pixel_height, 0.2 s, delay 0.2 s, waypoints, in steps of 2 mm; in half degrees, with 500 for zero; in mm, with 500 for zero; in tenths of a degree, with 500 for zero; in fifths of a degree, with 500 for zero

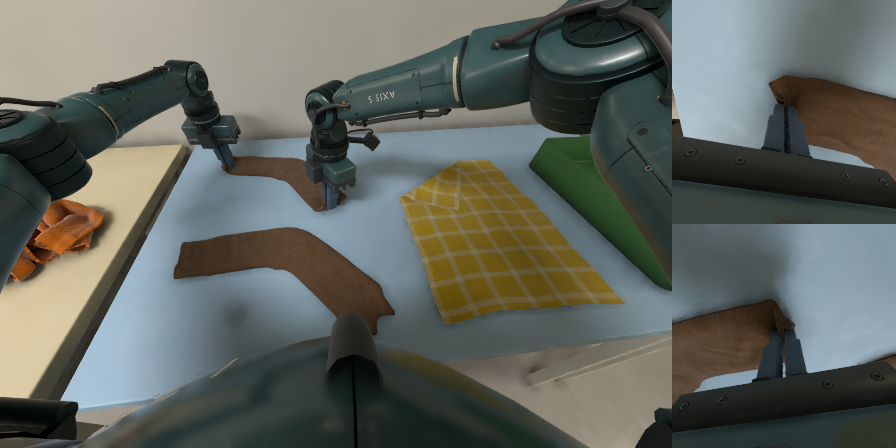R -13 365 411, -1 100 3, 54 3 -84, 5. L -285 364 564, 3 99 13, 100 -3 -2, 3. Base. Head 3 47. Camera 1179, 0 73 68, 100 0 0

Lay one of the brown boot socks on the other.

R330197414499500500499 L226159414499500500497 B499500500
